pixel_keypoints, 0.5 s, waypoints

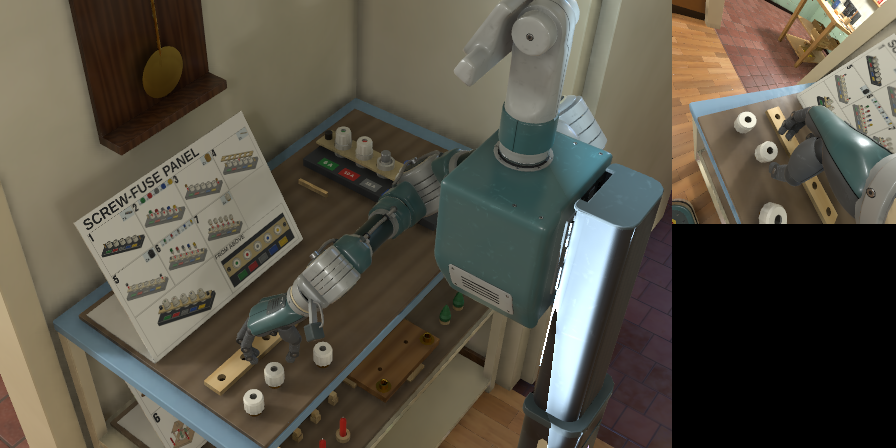R -112 230 1576, 0 74 68, -100 -5 6, 47, tips 15 16 124, 24 78 125, 6 78 125, -10 40 66, -22 39 59. Base. Camera 1309, 0 -74 -67

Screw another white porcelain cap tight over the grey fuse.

R435648511455717511421713510t500500500i500500500m500499500r500500500l500500500 B500500500
